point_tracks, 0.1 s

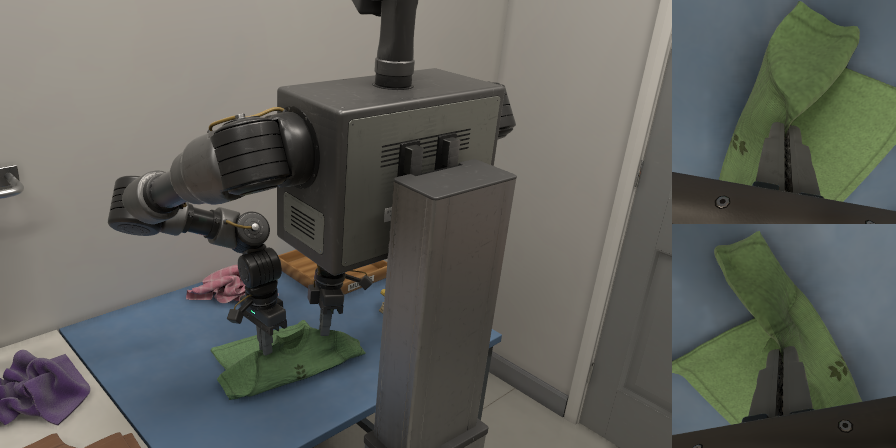R -27 248 1548, -10 92 38, 24 39 -89, 2. L -157 277 1472, 1 89 45, -66 -33 68, 2. Base. Camera 1755, 4 -91 -41
0: (328.1, 283.1, 1.503)
1: (322.4, 325.8, 1.558)
2: (324.5, 330.8, 1.538)
10: (261.3, 301.8, 1.419)
11: (261.8, 344.6, 1.480)
12: (267.7, 349.1, 1.465)
base: (0.000, 0.000, 0.000)

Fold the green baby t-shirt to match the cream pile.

0: (327.3, 273.2, 1.488)
1: (321.2, 316.8, 1.542)
2: (324.0, 321.4, 1.524)
10: (259.1, 292.0, 1.401)
11: (260.4, 335.4, 1.463)
12: (265.6, 339.9, 1.449)
